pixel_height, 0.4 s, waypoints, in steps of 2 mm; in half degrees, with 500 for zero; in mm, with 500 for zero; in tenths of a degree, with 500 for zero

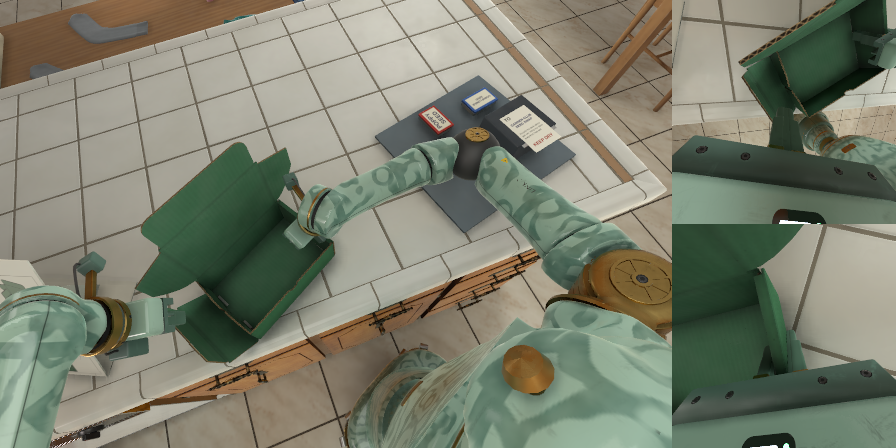R -113 704 320, -32 91 27, 65 1 76, 10. L -288 557 98, 19 96 22, 96 -23 13, 0. Base. Camera 1648, -5 91 42, 100 5 0

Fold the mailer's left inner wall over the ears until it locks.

R301227470501500500499 L154349530499437467500 B500500500
